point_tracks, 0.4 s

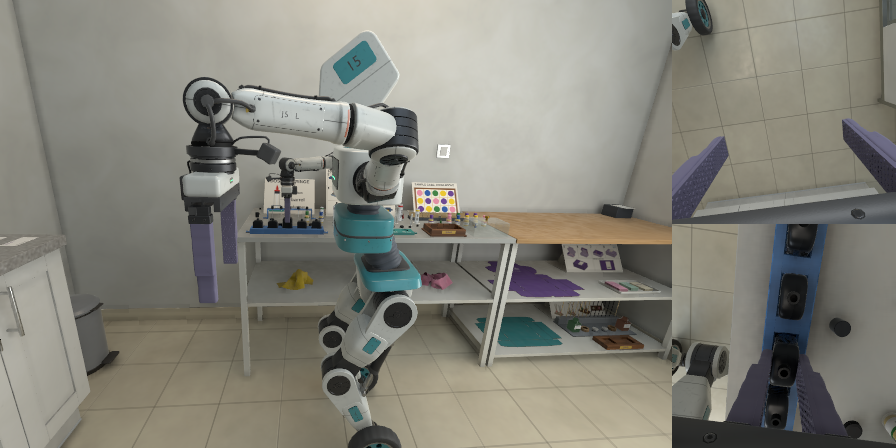R -233 -24 1496, -4 96 28, -9 -28 96, 26. L -187 80 506, -4 96 28, 10 28 -96, 128. Base. Camera 469, 4 -96 -28
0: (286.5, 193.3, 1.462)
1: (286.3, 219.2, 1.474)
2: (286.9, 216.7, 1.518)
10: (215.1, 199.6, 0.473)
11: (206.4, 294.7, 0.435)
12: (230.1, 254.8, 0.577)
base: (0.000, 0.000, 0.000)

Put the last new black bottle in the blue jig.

0: (286.6, 197.2, 1.467)
1: (286.5, 222.2, 1.491)
2: (286.8, 221.0, 1.510)
10: (215.1, 199.6, 0.473)
11: (206.5, 294.7, 0.435)
12: (230.1, 254.8, 0.577)
